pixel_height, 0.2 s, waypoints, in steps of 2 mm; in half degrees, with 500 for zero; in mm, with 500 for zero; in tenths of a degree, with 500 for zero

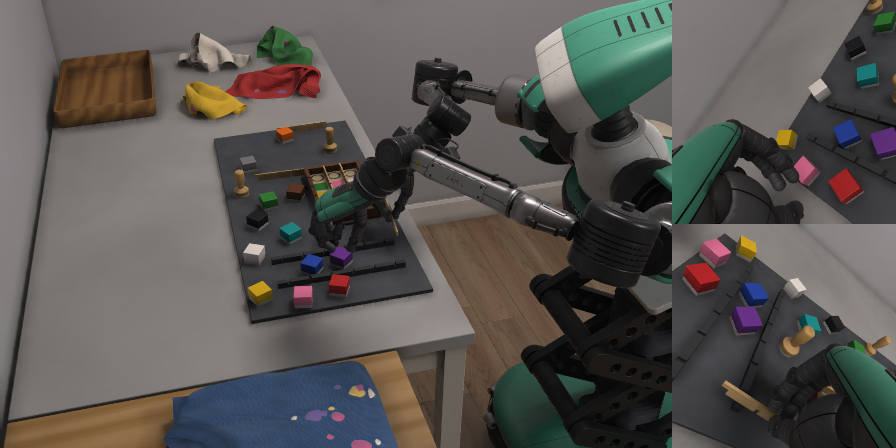R 74 862 1291, -2 100 1, -99 -2 -11, 0, tips 15 41 124, 24 53 125, 6 54 125, -10 40 57, -21 40 52. L -22 780 1083, 0 100 0, 96 0 -29, 15, tips 15 -32 125, 24 -62 126, 6 -62 125, -10 -40 66, -21 -39 59. Base. Camera 1721, -2 56 83, 100 4 0

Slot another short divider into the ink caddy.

R385205434500518500500t502519493i498491496m500491496r499501499l500500499 L341243470500500500501t500500500i500500500m500500500r499500500l500500500 B500500500
